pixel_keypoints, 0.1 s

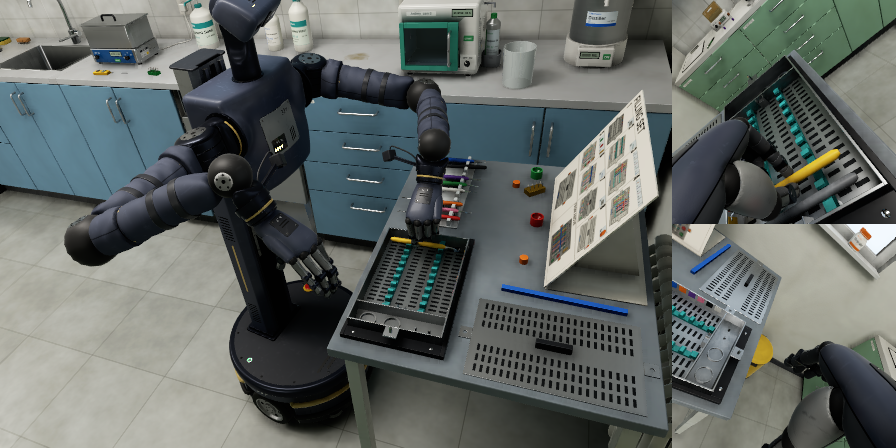R -52 88 915, 13 78 61, 85 23 -47, 96, tips 15 -12 123, 21 106 124, 4 106 125, -13 107 122, -28 104 102. L 190 38 1182, 12 79 60, 36 -60 72, 0, tips 15 -35 124, 16 -56 126, 7 -44 65, -10 -42 59, -21 -41 53. Base. Camera 1707, -13 -78 -61

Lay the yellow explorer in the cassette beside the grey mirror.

R459494500 L579462503581521503579529503t500493498i501508498m500500501r500500501l501501500
